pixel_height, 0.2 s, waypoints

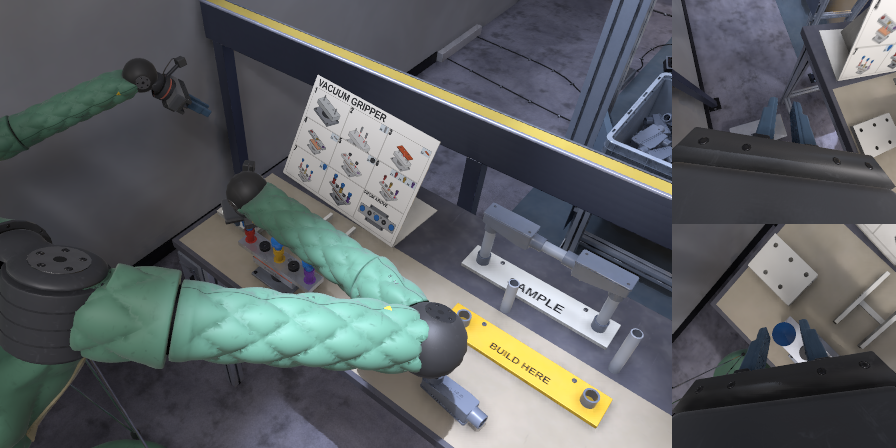R -209 1013 986, -14 87 48, 96 0 28, 42. L -374 995 1405, 66 70 26, 37 -1 -93, 19. Camera 1153, 0 72 69, 100 0 0

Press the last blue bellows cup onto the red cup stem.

R248211171500500500500 L204108158
